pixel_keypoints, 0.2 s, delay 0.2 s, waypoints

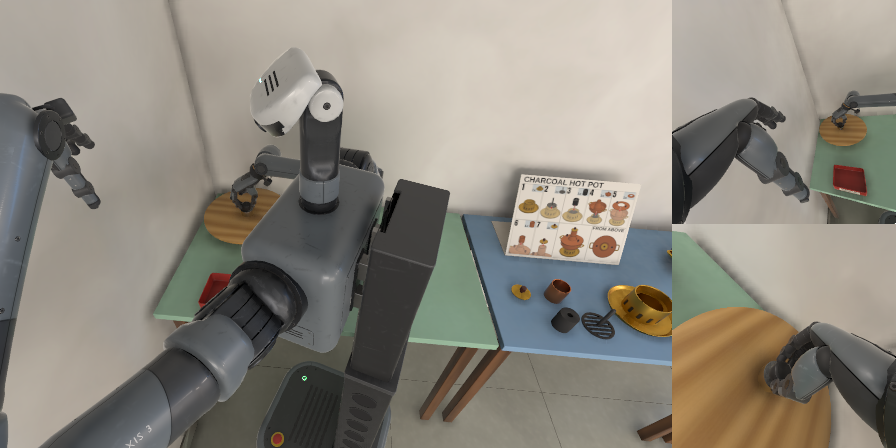R -338 -74 1271, -4 72 69, -100 3 -9, 25, tips 17 26 124, 25 67 125, 6 67 124, -13 41 57. L -368 -78 494, 7 48 87, 49 75 -45, 96, tips 17 13 122, 29 -106 123, 6 -107 125, -18 -107 121. Base. Camera 1678, 5 -73 -68

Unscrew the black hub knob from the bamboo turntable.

R405429500413467503406470496t502520495i499489497m500492498r500501499 L175322501256461500243381501t500500500 B500500500
